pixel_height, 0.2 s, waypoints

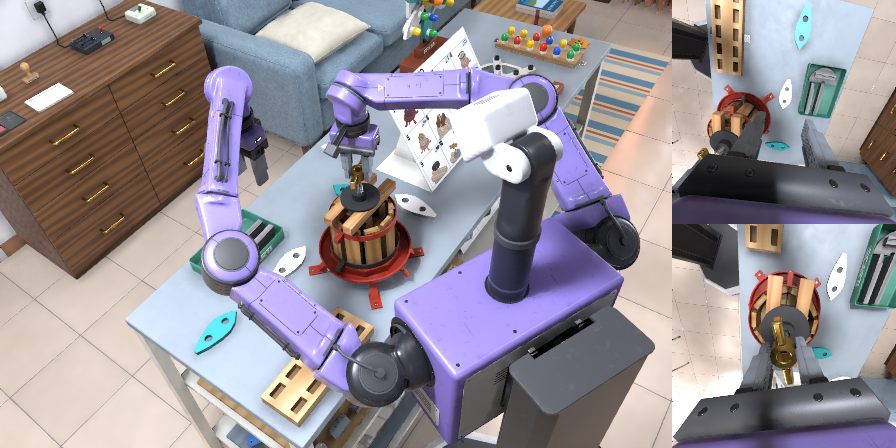R -37 893 984, 1 100 0, -95 1 33, 34. L -258 825 932, 0 100 0, -80 0 60, 52. Base. Camera 1206, -7 73 68, 100 10 0

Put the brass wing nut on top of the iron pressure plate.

R357175304500491501490 L251171381500500500500 B500500500
